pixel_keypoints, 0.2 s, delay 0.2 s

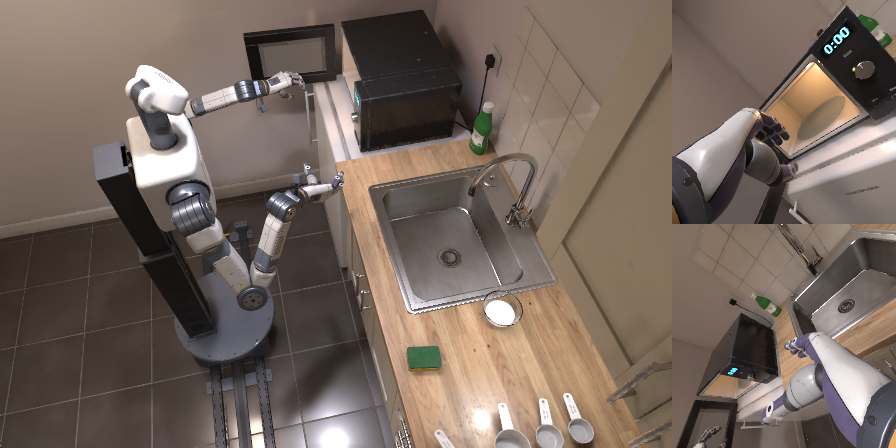R -40 -170 1659, 7 -71 70, 95 25 16, 96, tips 15 -12 123, 21 106 124, 4 106 125, -13 107 122, -28 104 102. L -153 -524 2062, 54 12 83, -71 60 37, 36, tips 15 -21 124, 21 -73 125, 4 -72 125, -12 -73 122, -27 -75 109. Base. Camera 1497, -3 -58 -82

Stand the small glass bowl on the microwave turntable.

R483458500469412500504427500 L442286499455311500466294498t500500500i500500500m500500499r500500500l500500500 B486398388
